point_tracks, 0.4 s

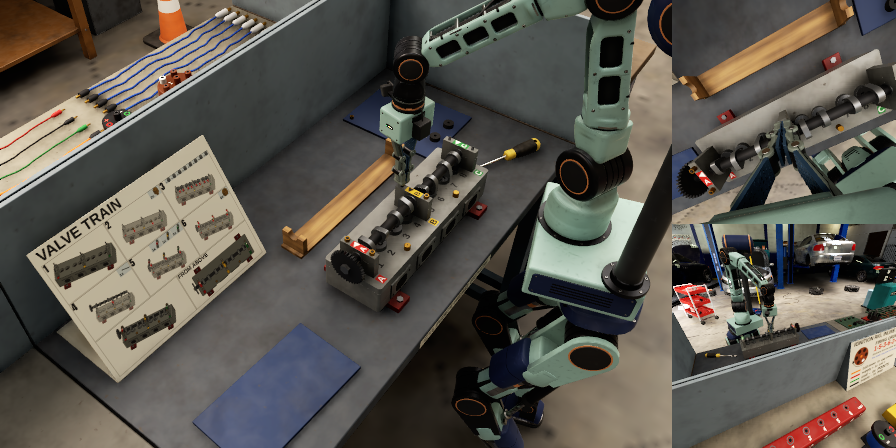R 141 -104 1440, 1 70 71, 75 -47 46, 0. Base. Camera 1140, 0 -70 -72
0: (404.9, 128.9, 1.354)
1: (397.9, 176.2, 1.435)
2: (404.6, 172.0, 1.444)
base: (0.000, 0.000, 0.000)

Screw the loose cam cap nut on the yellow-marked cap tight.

0: (405.1, 127.8, 1.352)
1: (395.2, 177.1, 1.429)
2: (407.7, 169.2, 1.446)
